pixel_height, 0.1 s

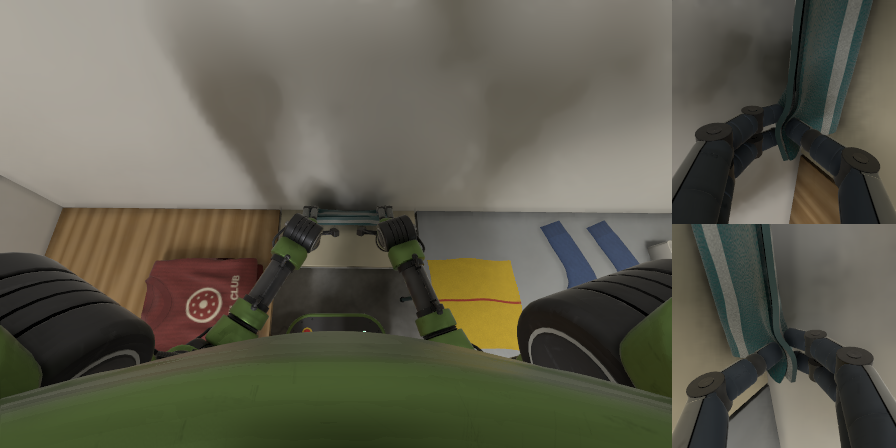R 143 863 380, 1 61 79, 1 -79 61, 2, tips 0 -9 144, 12 8 147, -12 11 147. L -74 862 380, 2 61 79, -1 79 -61, 0, tips 0 9 144, 12 -8 147, -12 -7 146. Base. Head 0 68. Camera 963, 0 93 38, 100 0 0

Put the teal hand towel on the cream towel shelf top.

R381221094500500500498t500526485i500476487m500475487 L311221095500500500500t500473484i500524487m500522488 B500500500 E499500
